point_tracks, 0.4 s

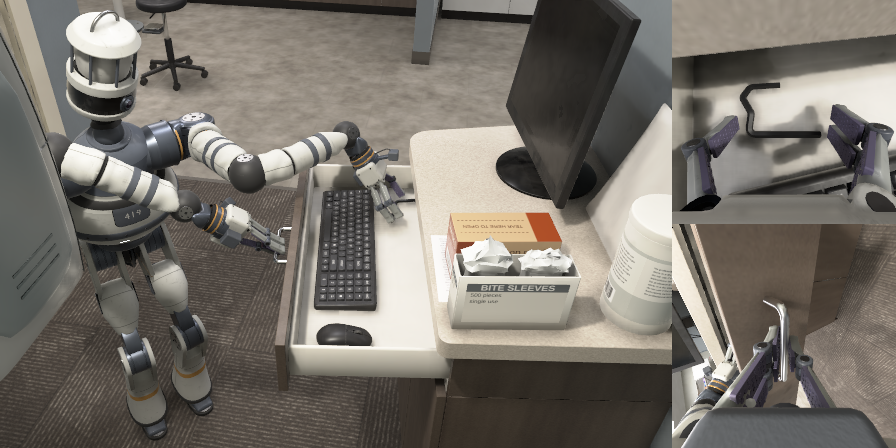R -138 53 1415, 78 39 48, -62 62 49, 9. L 161 -48 1597, 59 74 33, -21 53 -82, 108. Camera 949, 0 -80 -60
0: (229.1, 225.8, 1.357)
1: (278.1, 242.5, 1.408)
2: (270.9, 250.2, 1.422)
10: (370.8, 168.8, 1.558)
11: (393.9, 217.6, 1.545)
12: (400.4, 192.4, 1.650)

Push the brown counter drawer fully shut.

0: (229.2, 225.7, 1.357)
1: (277.1, 243.6, 1.411)
2: (272.1, 248.9, 1.420)
10: (349.1, 147.1, 1.538)
11: (372.3, 193.1, 1.538)
12: (379.9, 176.5, 1.609)
